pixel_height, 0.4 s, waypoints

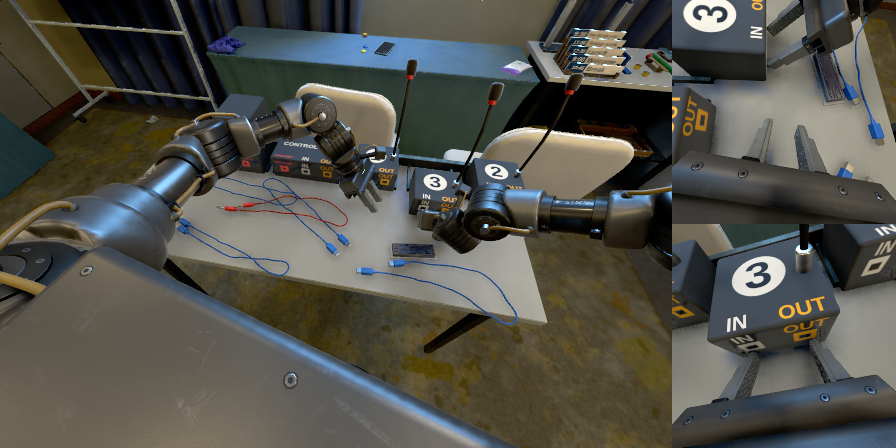R 278 581 441, 14 71 70, 98 -1 -18, 69. L 110 546 466, 55 80 -24, -40 0 -92, 32. Base. Head 24 54. Camera 605, 0 81 58, 100 0 0

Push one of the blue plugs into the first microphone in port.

R433214024500500500500 L345210064499531498500 B500500500
